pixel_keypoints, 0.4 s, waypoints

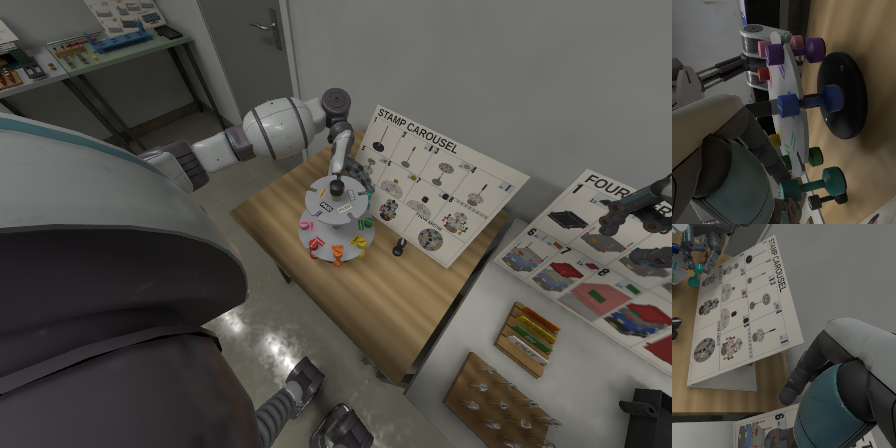R 454 26 347, 11 51 85, -28 -81 52, 16, tips 21 33 153, 23 83 154, 9 55 93. L 84 -90 641, 72 68 16, 56 -70 45, 7, tips 22 -39 153, 24 -76 154, 9 -56 78. Base. Head 44 57. Camera 620, 0 -54 -84

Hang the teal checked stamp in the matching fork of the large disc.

R881450500802540497778507504t500500500i500500500m500500499 L496410499528451496525457502t505474491i504525490m500500500 B500500500 E500500
